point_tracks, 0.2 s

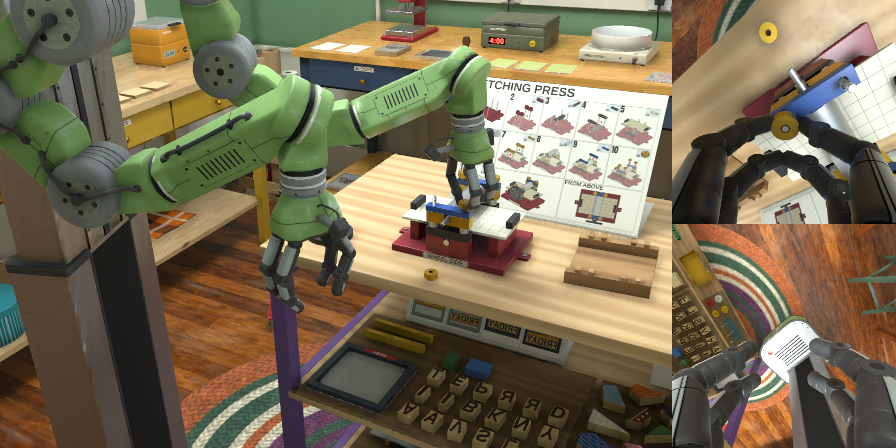R -35 90 1012, 4 90 43, -81 28 -52, 48, tips 18 -32 146, 18 32 147, -18 32 146, -18 -32 147. L 262 -45 1410, 15 87 47, -37 -39 84, 18, tips 18 18 146, 18 -16 146, -18 -6 142, -18 5 142. Base. Camera 715, -4 -90 -43
0: (304.2, 209.3, 0.960)
1: (329.3, 280.7, 1.029)
2: (288.6, 297.0, 0.994)
3: (0.018, -0.032, 0.146)
4: (0.018, 0.032, 0.147)
5: (-0.018, 0.032, 0.146)
6: (-0.018, -0.032, 0.147)
10: (468.2, 141.5, 1.354)
11: (467.0, 195.8, 1.426)
12: (477.3, 203.0, 1.394)
13: (0.018, 0.018, 0.146)
14: (0.018, -0.016, 0.146)
15: (-0.018, -0.006, 0.142)
16: (-0.018, 0.005, 0.142)
base: (0.000, 0.000, 0.000)

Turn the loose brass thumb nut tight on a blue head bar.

0: (304.9, 209.3, 0.960)
1: (330.0, 280.8, 1.029)
2: (289.2, 297.2, 0.994)
10: (469.3, 141.3, 1.353)
11: (474.0, 198.3, 1.413)
12: (474.6, 203.2, 1.393)
13: (0.018, -0.005, 0.136)
14: (0.018, 0.014, 0.131)
15: (-0.018, 0.012, 0.132)
16: (-0.018, -0.013, 0.132)
